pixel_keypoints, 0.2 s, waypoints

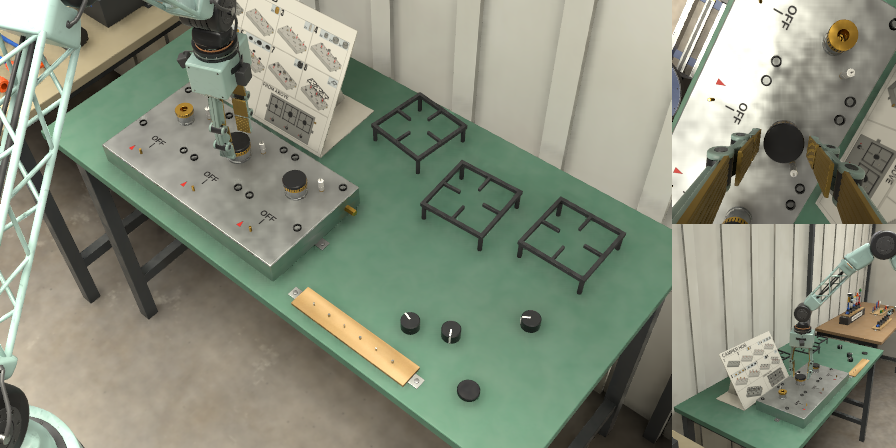R -217 -190 1877, 6 63 78, 37 -74 57, 71. Camera 1435, -6 -63 -78

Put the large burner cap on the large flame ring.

R390303498389388497408343499
